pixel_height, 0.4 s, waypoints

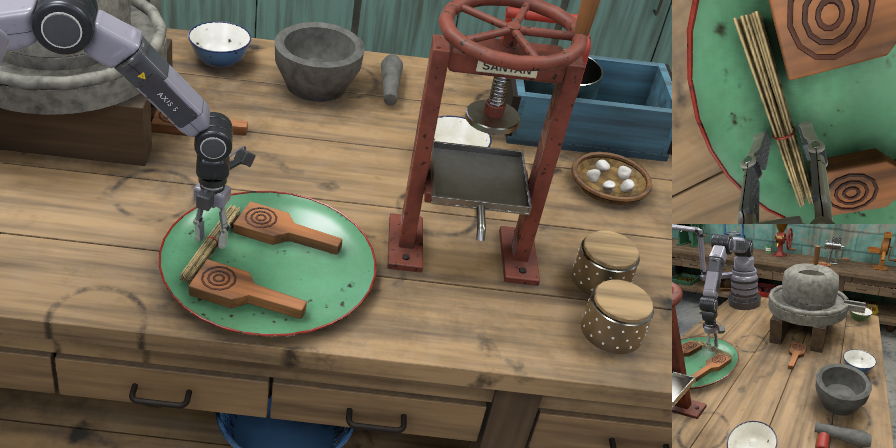R -114 1046 1231, -1 100 0, 94 1 -33, 30. Camera 1078, 6 63 77, 100 -9 0

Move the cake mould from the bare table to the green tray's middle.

R209195090500499500500
